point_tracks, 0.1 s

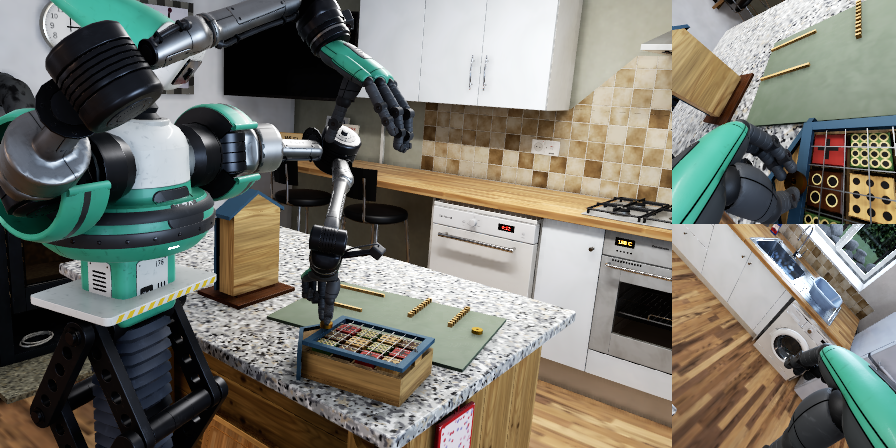R 44 -123 894, -5 97 23, 89 15 -43, 96, tips 15 -12 123, 21 106 124, 4 106 125, -13 107 122, -28 104 102. L -20 198 1338, -4 97 22, 11 22 -97, 13, tips 15 -33 124, 24 -61 126, 6 -61 127, -10 -40 66, -22 -39 59. Base. Camera 608, 5 -97 -23
0: (370.6, 50.6, 0.866)
1: (329.7, 133.9, 0.919)
2: (403.4, 140.9, 0.868)
3: (0.015, -0.012, 0.123)
4: (0.021, 0.106, 0.124)
5: (0.004, 0.106, 0.125)
6: (-0.013, 0.107, 0.122)
7: (-0.028, 0.104, 0.102)
10: (327.9, 261.2, 1.312)
11: (326.4, 317.8, 1.322)
12: (324.9, 312.2, 1.355)
13: (0.015, -0.033, 0.124)
14: (0.024, -0.061, 0.126)
15: (0.006, -0.061, 0.127)
16: (-0.010, -0.040, 0.066)
17: (-0.022, -0.039, 0.059)
base: (0.000, 0.000, 0.000)

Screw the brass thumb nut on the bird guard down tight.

0: (370.9, 50.5, 0.867)
1: (330.0, 133.7, 0.919)
2: (403.6, 140.6, 0.869)
10: (327.9, 261.4, 1.312)
11: (329.5, 317.9, 1.324)
12: (322.4, 311.9, 1.356)
13: (0.015, -0.032, 0.124)
15: (0.007, -0.070, 0.129)
17: (-0.021, -0.039, 0.058)
